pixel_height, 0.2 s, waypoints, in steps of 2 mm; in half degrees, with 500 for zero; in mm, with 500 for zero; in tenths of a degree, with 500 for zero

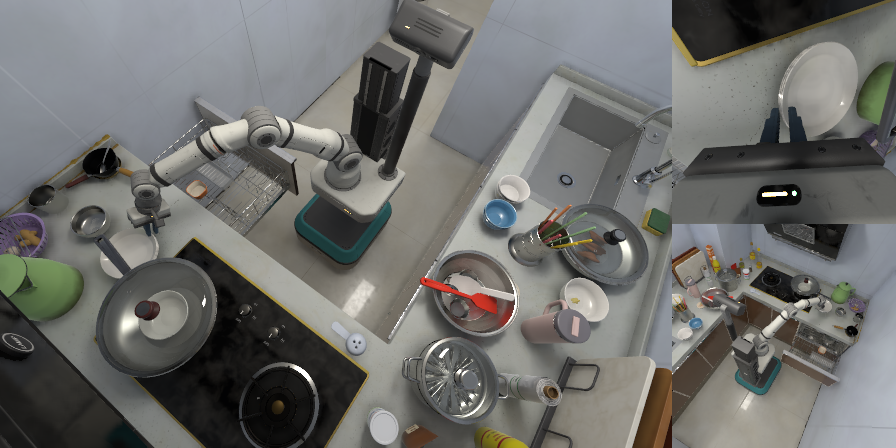R -596 982 394, -32 91 -28, -68 -42 -60, 12. Base. Camera 1857, 3 92 40, 100 -3 0

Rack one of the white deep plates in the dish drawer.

R151230437500500500500 B500500500
